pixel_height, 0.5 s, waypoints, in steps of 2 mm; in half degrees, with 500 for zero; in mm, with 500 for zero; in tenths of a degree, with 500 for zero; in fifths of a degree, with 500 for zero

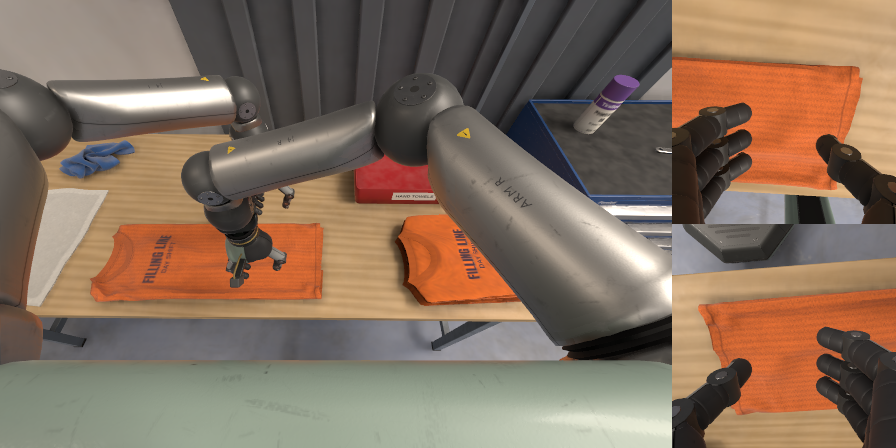R -178 601 266, -1 100 0, -100 -1 0, 52, tips 0 -36 145, 23 34 146, 0 34 146, -23 34 147. L -174 604 450, 0 100 -1, 100 0 0, 52, tips 0 35 145, 23 -34 147, 0 -34 147, -23 -34 146. Base. Head 0 57. Camera 1580, 0 84 54, 100 0 0

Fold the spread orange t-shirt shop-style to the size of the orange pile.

R270282431500500500501t500500500i500500500m500500500r500500500 L279225430500500500501t500500500i500500500m500500500r500500500 B500500500
